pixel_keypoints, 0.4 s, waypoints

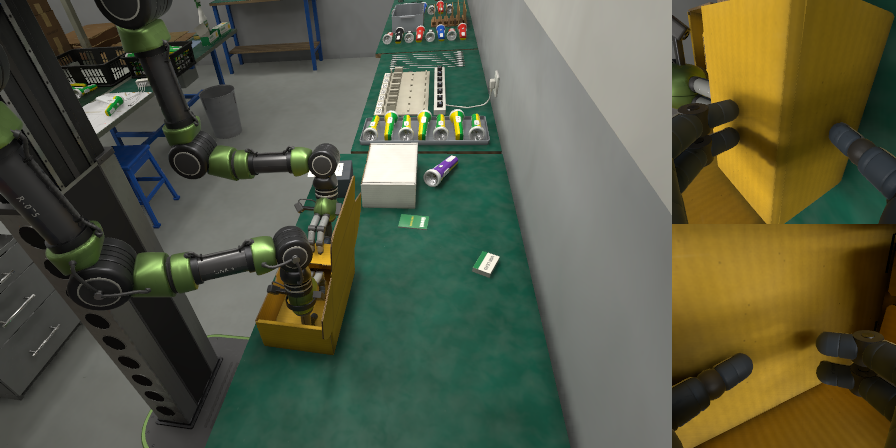R -46 198 1002, 23 37 90, 12 -93 35, 43, tips 0 -30 129, 12 30 131, -12 30 130. L -40 73 1057, -12 97 -21, 22 23 95, 67, tips 0 43 141, 12 -41 142, -12 -41 142. Base. Camera 796, -11 -77 -63

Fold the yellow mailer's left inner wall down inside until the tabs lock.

R467609506479647504483599508t500481505i500500500m500500500 L487480479489547508479551499t500501500i500500501m500500501 B500500500
